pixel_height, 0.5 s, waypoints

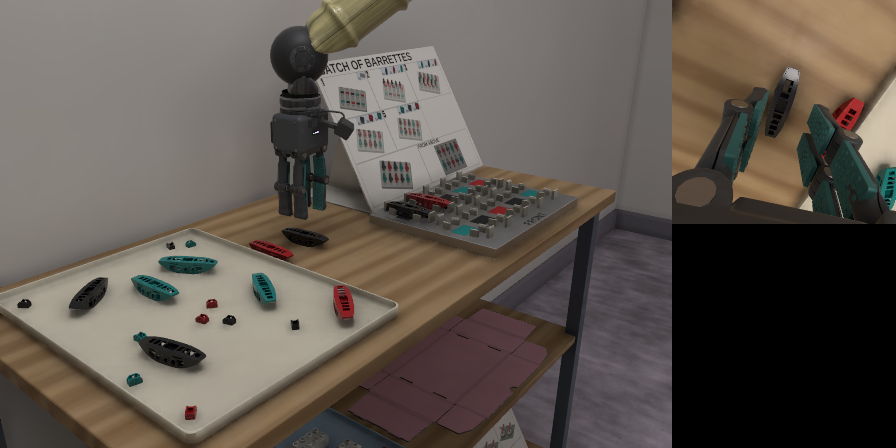R -58 337 992, -1 100 0, -53 0 -85, 40. Base. Camera 411, 0 35 93, 100 1 0

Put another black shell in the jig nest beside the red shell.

R304223034500504500500 B500500500
